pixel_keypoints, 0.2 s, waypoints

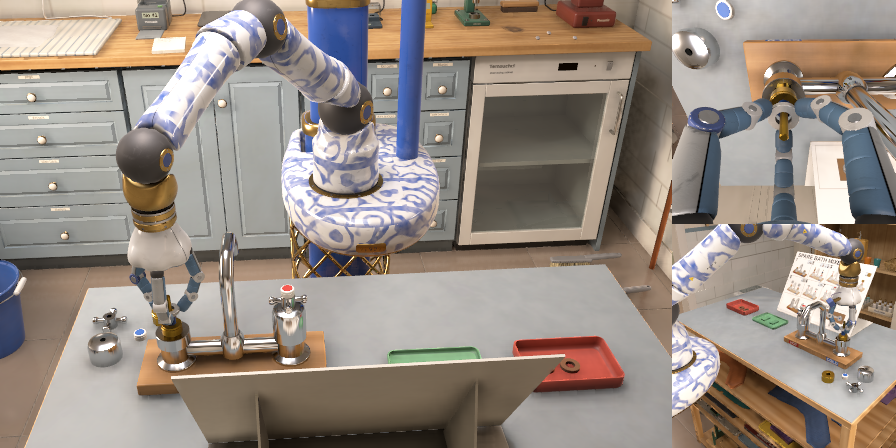R -252 126 1068, 1 86 50, 89 22 -39, 25, tips 0 -21 146, 18 10 146, -18 10 145. Base. Camera 1616, -1 -86 -51

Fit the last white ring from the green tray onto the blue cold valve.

R324531505327627502342635508t500505498i496497498m504496498 B500500500
